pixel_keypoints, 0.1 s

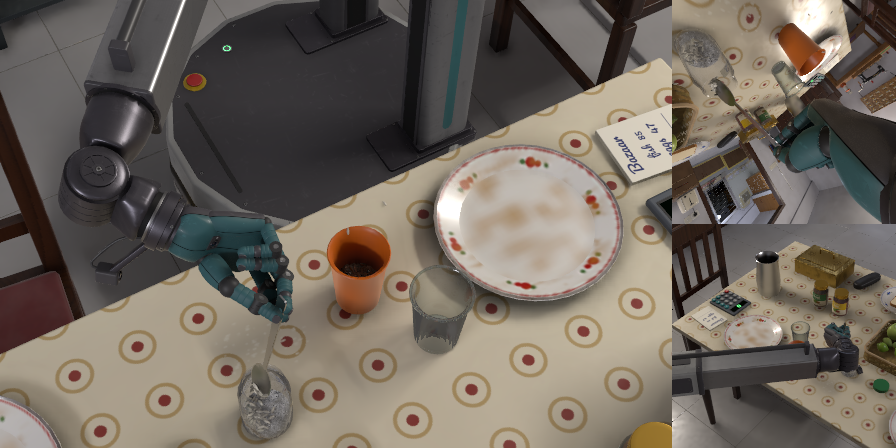R -62 90 1175, 60 70 -39, 69 -20 70, 0, tips 15 43 122, 23 56 121, 7 52 123, -8 29 64, -17 31 57. Camera 1243, 0 -56 -83

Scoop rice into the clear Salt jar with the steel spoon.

R384482494443602493456596494t505542469i498487495m496474481r500500498l501500501
